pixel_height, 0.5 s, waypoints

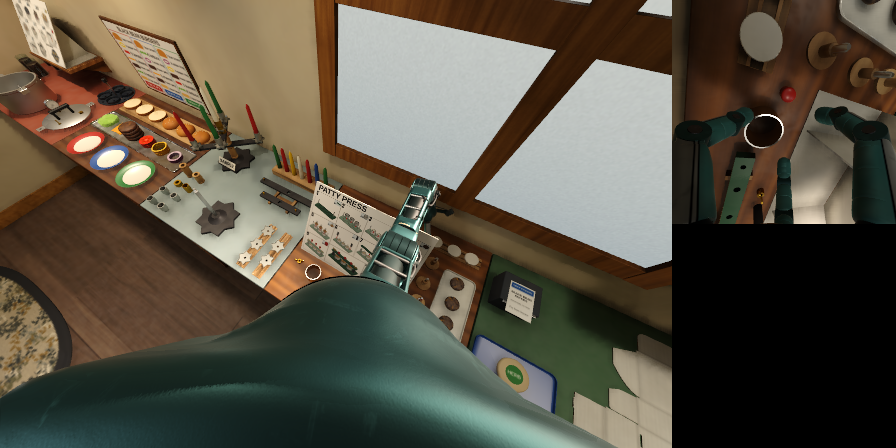R 300 762 417, -4 96 -27, -67 -22 -71, 82, tips 0 -49 152, 43 25 153, -42 25 153. Base. Camera 838, 0 86 51, 100 0 0

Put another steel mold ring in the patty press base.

R409235041500497500501t500500501i500500500m500500500 B500500500
